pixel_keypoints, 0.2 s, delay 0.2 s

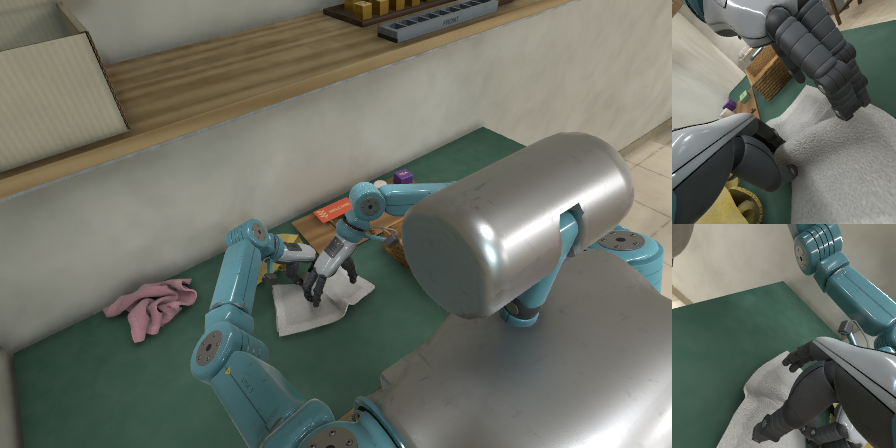R -4 149 931, 5 75 66, -83 40 -39, 90, tips 15 -5 124, 21 99 126, 4 99 125. L -77 139 1020, 7 74 67, -83 41 -37, 8, tips 16 -38 122, 21 -62 125, 4 -60 124. Base. Camera 794, -6 -75 -66

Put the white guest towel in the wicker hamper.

R494540500t500500500i500500500m500500500 L461526493463581495470575492t501488496i500512496m500503498 B500500500
